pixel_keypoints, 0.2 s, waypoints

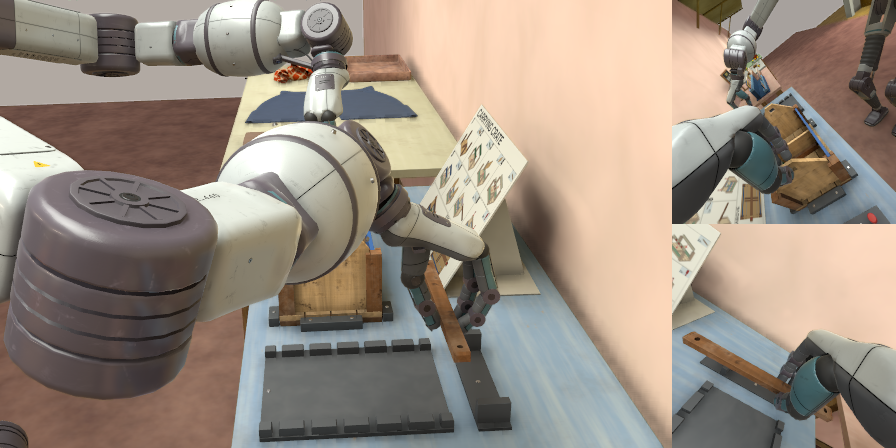R 145 117 993, 10 92 38, 99 -11 0, 15, tips 21 39 153, 30 73 155, 5 74 154. L -22 -107 1382, 7 94 33, -1 -33 95, 10, tips 22 -42 153, 30 -73 154, 6 -73 155. Base. Camera 623, -3 -92 -38

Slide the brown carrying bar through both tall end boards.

R577461490573593490589591490t502517495i500488496m500495498 L481292495486388500486396490t500507500i500492500m500493500 B500500500
